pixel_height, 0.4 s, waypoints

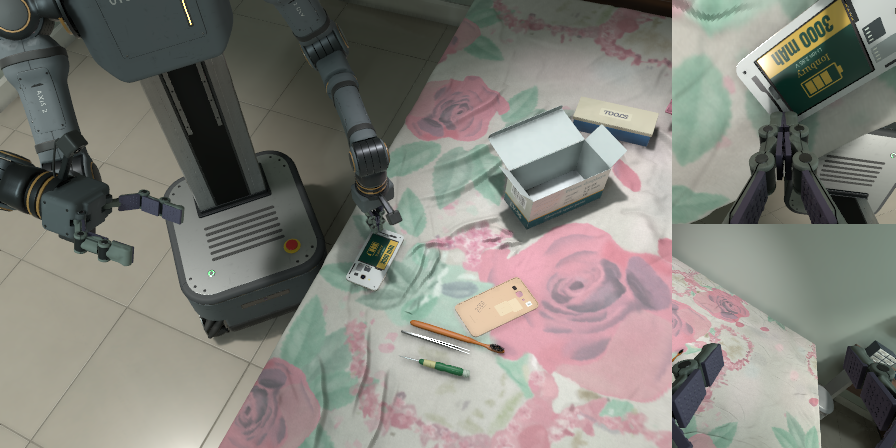R -291 644 450, 92 13 -36, -25 -50 -83, 106. L -38 1178 816, 0 100 0, -87 0 -49, 0. Camera 1204, -9 82 57, 99 11 0

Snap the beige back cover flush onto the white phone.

R159234560 L375223026500504500500
